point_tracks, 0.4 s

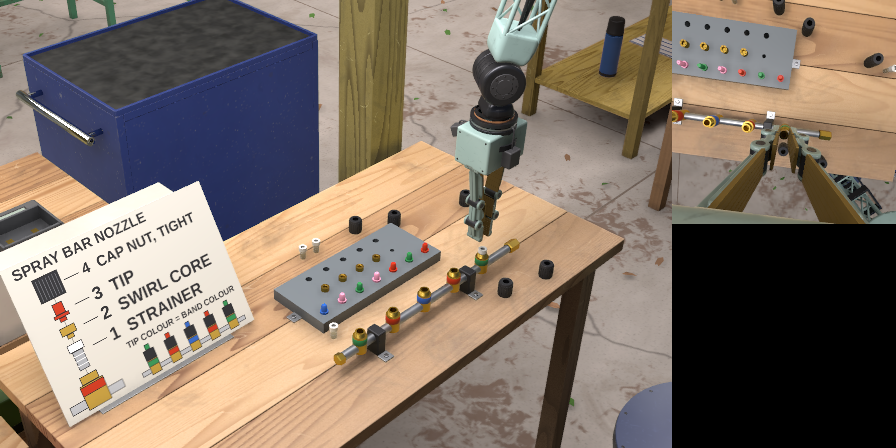R 295 5 1947, -1 82 57, 72 -39 57, 17. Base. Camera 1248, 0 -82 -57
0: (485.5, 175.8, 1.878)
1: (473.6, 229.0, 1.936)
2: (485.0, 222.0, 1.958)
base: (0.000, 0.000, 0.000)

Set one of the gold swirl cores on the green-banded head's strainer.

0: (489.2, 181.7, 1.882)
1: (478.9, 234.4, 1.942)
2: (488.8, 228.1, 1.960)
